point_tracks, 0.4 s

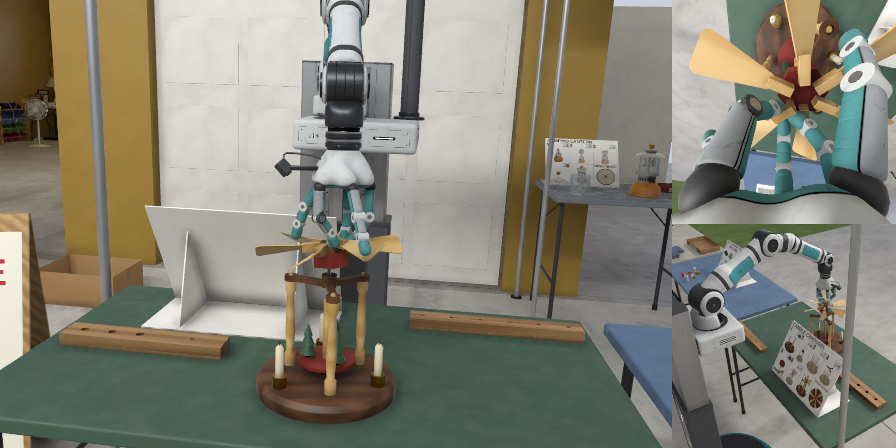R 9 25 1018, -2 99 16, 79 -8 61, 9, tips 0 -12 146, 89 -29 145, 8 10 146, -7 10 146, -100 -32 140. Base. Camera 529, 3 -97 -22
0: (341.9, 166.2, 0.998)
1: (333.2, 238.8, 1.009)
2: (346.9, 237.2, 1.026)
3: (0.000, -0.012, 0.146)
4: (0.089, -0.029, 0.145)
5: (0.008, 0.010, 0.146)
6: (-0.007, 0.010, 0.146)
7: (-0.100, -0.032, 0.140)
base: (0.000, 0.000, 0.000)

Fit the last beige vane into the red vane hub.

0: (342.1, 168.3, 1.000)
1: (335.6, 240.6, 1.012)
2: (345.0, 239.4, 1.025)
3: (0.000, 0.003, 0.136)
4: (0.089, -0.029, 0.146)
5: (0.007, -0.001, 0.140)
6: (-0.006, -0.002, 0.140)
